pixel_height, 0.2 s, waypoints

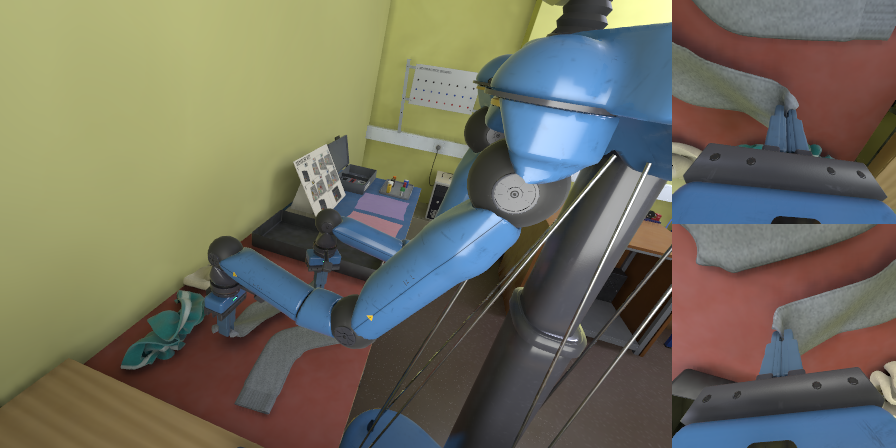R 35 641 839, -1 100 0, -95 -1 -30, 4. L -188 641 628, -1 100 0, -37 0 -93, 4. Base. Camera 704, 6 45 89, 99 -14 0

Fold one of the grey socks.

R318285064500500499501 L225327064500500500502 B500500500
